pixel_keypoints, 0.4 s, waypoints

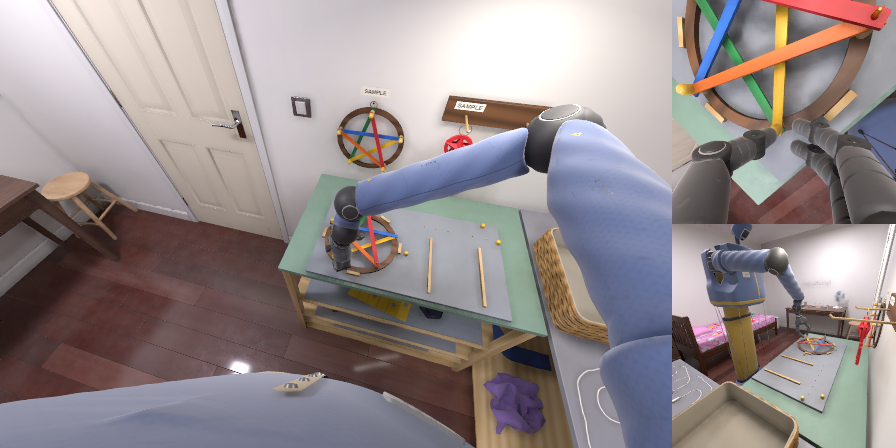R 2 121 949, -8 39 92, 33 88 -34, 18, tips 0 -21 176, 15 20 179, -15 20 178. Base. Camera 888, 0 -62 -78

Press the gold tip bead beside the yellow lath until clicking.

R503538521499547516501556520t500500501i500500500m500499500 B500500500
